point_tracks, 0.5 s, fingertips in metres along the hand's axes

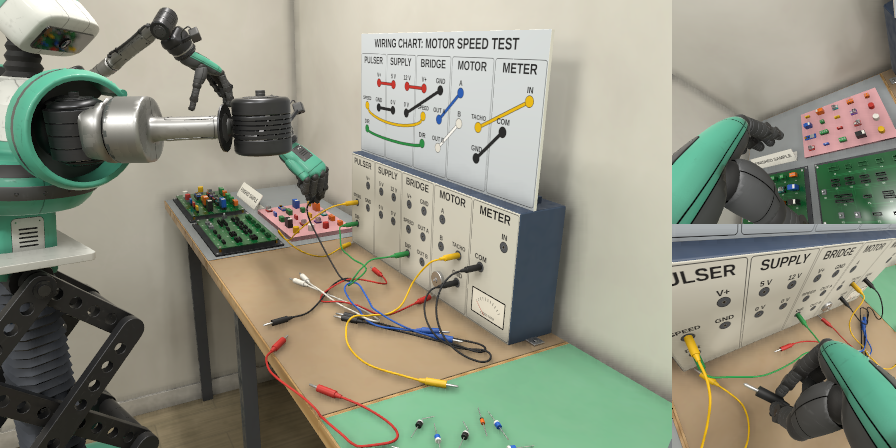R -53 -62 1316, 1 81 59, 86 29 -42, 0, tips 15 36 124, 16 57 125, 7 45 63, -10 43 56, -22 42 51. L -319 -308 1466, 1 95 31, -70 23 -67, 96, tips 15 12 123, 21 -106 124, 4 -106 125, -13 -107 122, -28 -104 102. Base. Camera 510, -1 -95 -31
0: (309.9, 150.2, 1.245)
1: (308.3, 195.0, 1.320)
2: (315.6, 197.3, 1.312)
3 thumb: (0.015, 0.036, 0.124)
4 index: (0.016, 0.057, 0.125)
5 middle: (0.007, 0.045, 0.063)
6 ring: (-0.010, 0.043, 0.056)
7 little: (-0.022, 0.042, 0.051)
10: (207.1, 54.5, 1.429)
11: (191.3, 105.1, 1.427)
12: (229.7, 101.2, 1.505)
13 thumb: (0.015, 0.012, 0.123)
14 index: (0.021, -0.106, 0.124)
15 middle: (0.004, -0.106, 0.125)
16 ring: (-0.013, -0.107, 0.122)
17 little: (-0.028, -0.104, 0.102)
base: (0.000, 0.000, 0.000)

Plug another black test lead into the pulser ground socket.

0: (317.3, 156.7, 1.259)
1: (316.6, 199.4, 1.338)
2: (322.4, 202.8, 1.326)
3 thumb: (0.017, 0.047, 0.120)
4 index: (0.018, 0.048, 0.122)
7 little: (-0.021, 0.041, 0.051)
